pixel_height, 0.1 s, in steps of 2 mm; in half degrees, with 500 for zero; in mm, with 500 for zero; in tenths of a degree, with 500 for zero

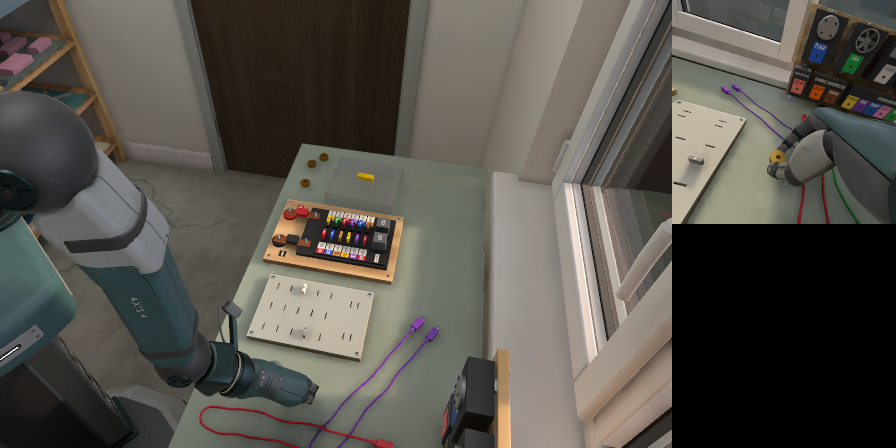R -66 787 363, 18 91 38, 91 0 -42, 9, tips 16 30 124, 15 63 125, 6 44 71. Base. Camera 1533, 0 73 68, 100 1 0

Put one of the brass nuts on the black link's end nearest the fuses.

R293365393500497500491t500504499i500496499m500500498 B500500500
